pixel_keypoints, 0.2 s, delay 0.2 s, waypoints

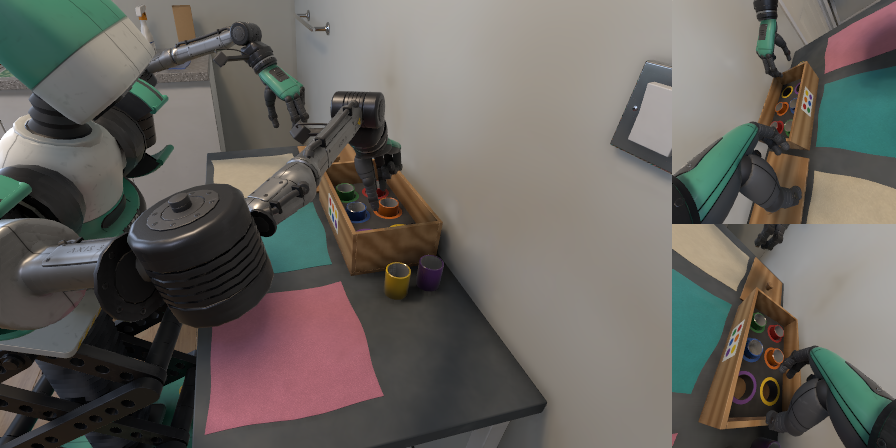R 77 -58 751, 22 83 51, 17 -55 82, 57, tips 15 11 124, 24 82 125, 6 83 125, -10 40 66, -22 39 60. L -122 -240 962, 5 77 63, -80 -35 48, 54, tips 15 -12 124, 24 -81 125, 6 -81 125, -10 -41 66, -21 -40 59. Base. Camera 1312, 2 -82 -56

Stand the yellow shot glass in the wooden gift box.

R546405406556516402567484398t500499500i500500500m500500500r500500499l501500499 L443279500438347502462358498t500501500i500500500m500499501r500500500l500500499
